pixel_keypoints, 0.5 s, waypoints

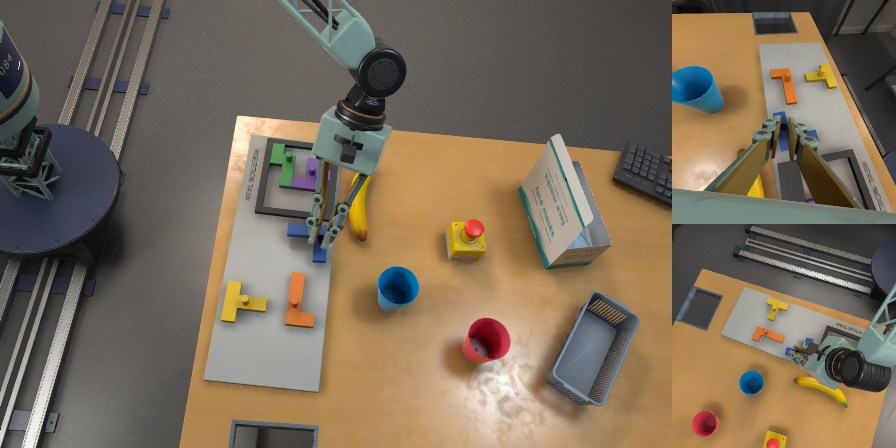R -27 19 1114, -28 84 46, -93 -36 10, 13. Camera 1057, 8 -46 -88

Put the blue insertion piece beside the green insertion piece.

R477400493482486496471488488
